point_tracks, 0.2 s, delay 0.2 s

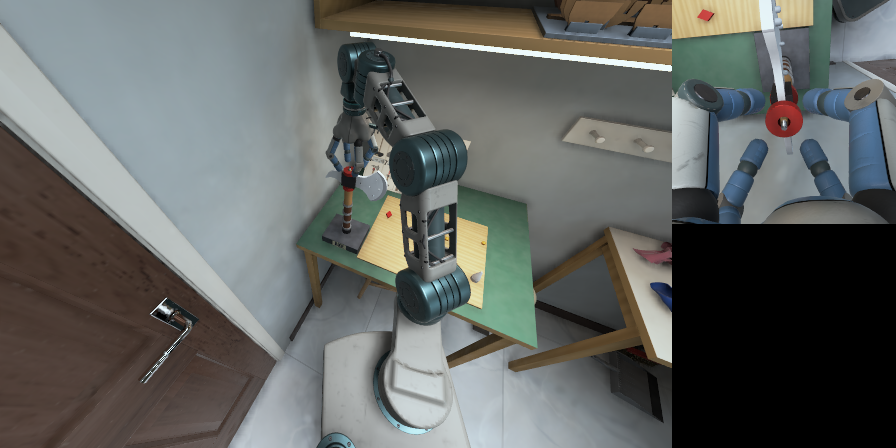R 47 -183 687, 0 65 76, -97 18 -15, 55, tips 0 -37 157, 37 0 157, 0 37 157, -37 0 157. Base. Camera 773, 0 -64 -77
0: (352.7, 125.1, 0.595)
1: (362.1, 161.7, 0.693)
2: (338.6, 165.2, 0.681)
3: (0.000, -0.037, 0.157)
4: (0.037, 0.000, 0.157)
5: (0.000, 0.037, 0.157)
6: (-0.037, 0.000, 0.157)
base: (0.000, 0.000, 0.000)

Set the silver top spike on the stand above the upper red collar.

0: (380.6, 112.3, 0.524)
1: (385.1, 154.8, 0.622)
2: (362.6, 159.1, 0.610)
3: (0.000, -0.035, 0.157)
4: (0.033, 0.000, 0.158)
5: (0.000, 0.034, 0.158)
6: (-0.035, 0.000, 0.157)
